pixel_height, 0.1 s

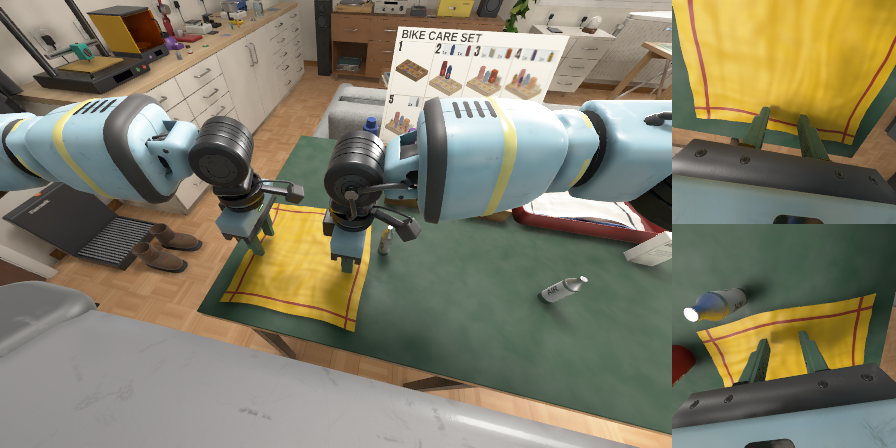R 26 384 220, 1 100 0, -20 0 -98, 41. L -149 385 258, 0 100 -1, -22 -1 -97, 39. Base. Head 12 52. Camera 417, 0 79 62, 100 0 0

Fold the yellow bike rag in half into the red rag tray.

R348258021500501500500 L264242020500500500500 B500500500
